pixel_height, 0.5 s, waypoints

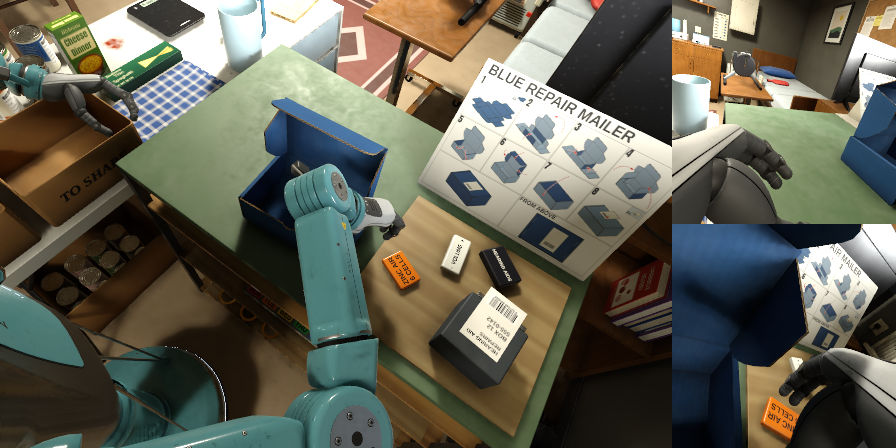R 107 605 328, 0 100 0, 95 0 32, 69, tips 15 5 124, 21 89 125, 4 89 125. L -393 599 565, 66 57 -49, -59 0 -81, 47, tips 15 -16 124, 21 -78 125, 4 -78 125. Base. Camera 720, 8 86 50, 100 -9 0

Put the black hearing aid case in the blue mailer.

R363234114500500500501t500500500i500500500m500500500 L118121121500500500501t500500500i500500500m500500500 B522430502
